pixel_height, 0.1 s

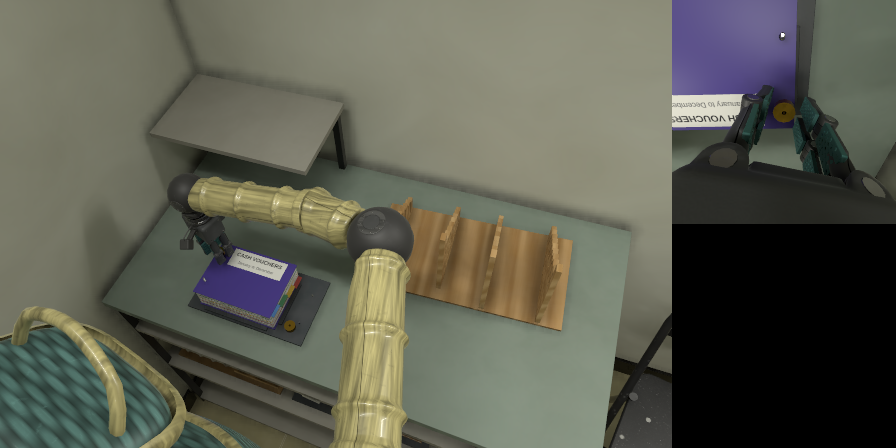R -421 1109 754, 0 100 2, -76 -1 65, 38. Base. Camera 1213, -9 80 59, 99 11 0

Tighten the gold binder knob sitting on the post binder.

R217248106500449499500 B500500500
